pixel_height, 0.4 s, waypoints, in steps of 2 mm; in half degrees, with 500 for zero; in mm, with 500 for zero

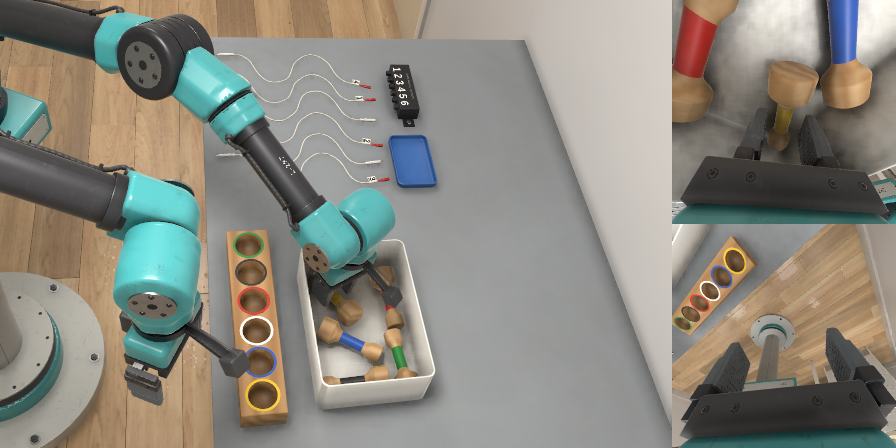R -102 913 456, 0 100 0, -34 0 -94, 94. L 130 1160 724, -12 99 -4, -78 -12 -61, 40. Camera 1980, 9 80 59, 99 -12 0

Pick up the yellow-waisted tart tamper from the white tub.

R166356534 L331293402500500500500
